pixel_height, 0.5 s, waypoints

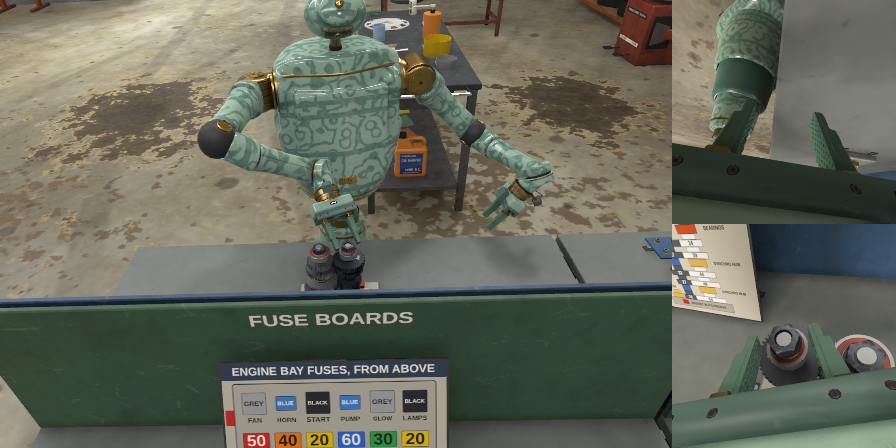R -11 788 970, 34 57 -75, -91 1 -40, 50. L 445 936 1241, -58 81 5, -9 -1 -100, 57. Base. Camera 1018, -3 60 80, 100 5 0

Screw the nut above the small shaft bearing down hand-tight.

R342234240501500500502 L488218082 B500500500
